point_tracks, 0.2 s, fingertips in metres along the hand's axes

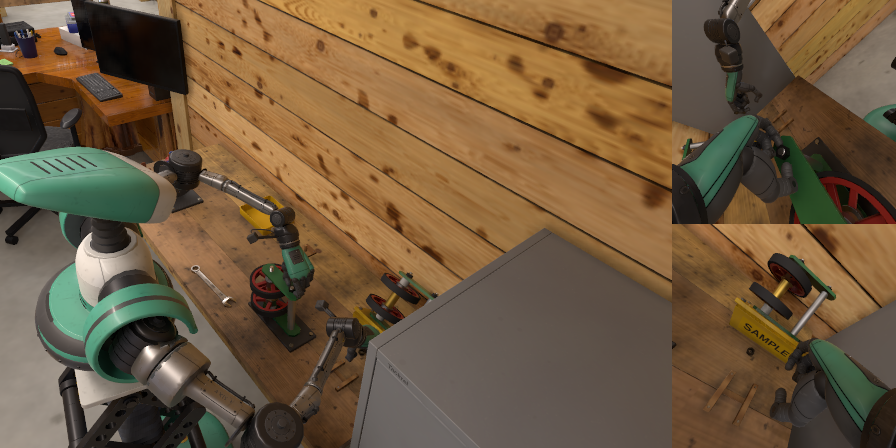R 67 353 1338, -10 78 61, 76 -33 55, 17, tips 17 25 107, 17 69 108, 6 44 74, -10 40 66, -21 39 60. L -126 195 1430, -9 78 62, -52 -57 63, 14, tips 17 -26 106, 17 -68 108, 6 -44 74, -10 -40 66, -21 -39 60. Base. Camera 1218, 7 -78 -62
0: (365.8, 323.8, 1.265)
1: (354.7, 356.0, 1.328)
2: (364.7, 349.5, 1.349)
3 thumb: (0.017, 0.025, 0.107)
4 index: (0.017, 0.069, 0.108)
5 middle: (0.006, 0.044, 0.074)
6 ring: (-0.010, 0.040, 0.066)
7 little: (-0.021, 0.039, 0.060)
10: (293.4, 259.9, 1.355)
11: (289.0, 286.1, 1.441)
12: (294.5, 293.9, 1.419)
13 thumb: (0.017, -0.026, 0.106)
14 index: (0.017, -0.068, 0.108)
15 middle: (0.006, -0.044, 0.074)
16 ring: (-0.010, -0.040, 0.066)
17 little: (-0.021, -0.039, 0.060)
base: (0.000, 0.000, 0.000)

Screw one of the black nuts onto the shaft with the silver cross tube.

0: (366.0, 323.9, 1.264)
1: (354.8, 356.2, 1.328)
2: (364.9, 349.6, 1.348)
3 thumb: (0.017, 0.024, 0.107)
4 index: (0.017, 0.070, 0.108)
5 middle: (0.007, 0.044, 0.074)
10: (292.7, 259.6, 1.356)
11: (286.9, 287.1, 1.438)
12: (295.9, 292.9, 1.423)
16 ring: (-0.010, -0.040, 0.065)
